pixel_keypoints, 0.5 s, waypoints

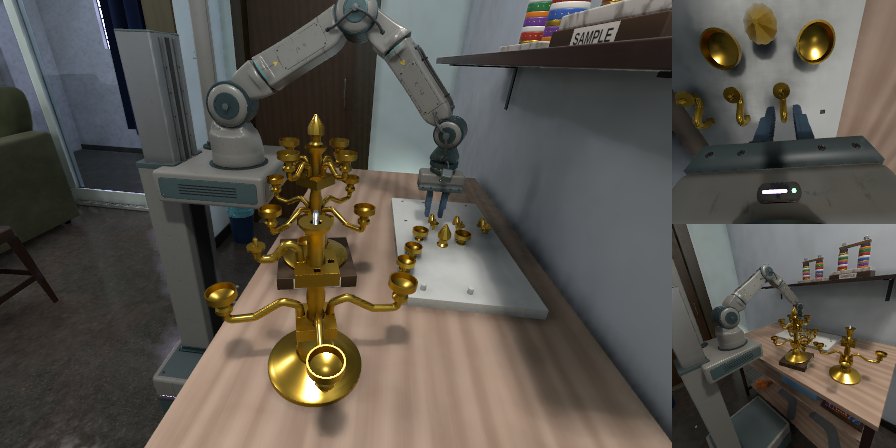R 274 -33 907, -3 86 51, -99 -8 9, 25. Base. Camera 439, 3 -89 -45

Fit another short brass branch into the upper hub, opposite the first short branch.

R602435514602495513587493513 B500500500
